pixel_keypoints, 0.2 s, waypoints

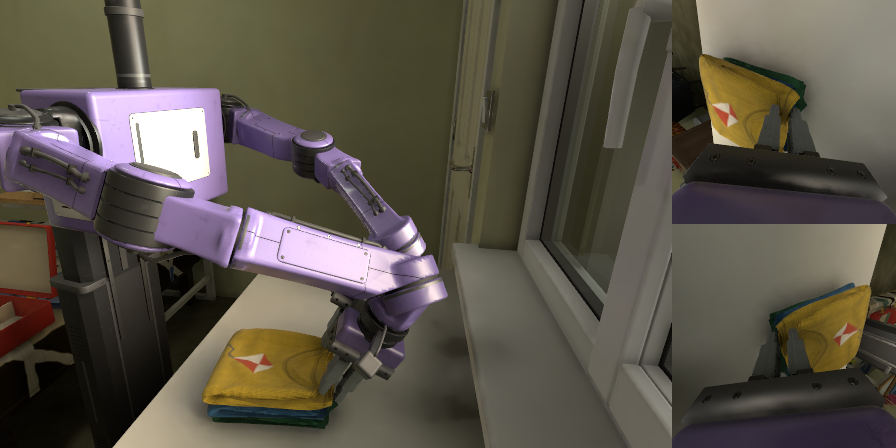R -3 242 615, -48 78 40, -87 -48 -11, 16. L -4 205 718, -49 84 23, 87 48 11, 16. Base. Camera 1258, 1 -94 -33

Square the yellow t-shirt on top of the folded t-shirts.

R543659498512748499491732498 L534591499508681500491667500 B499500500
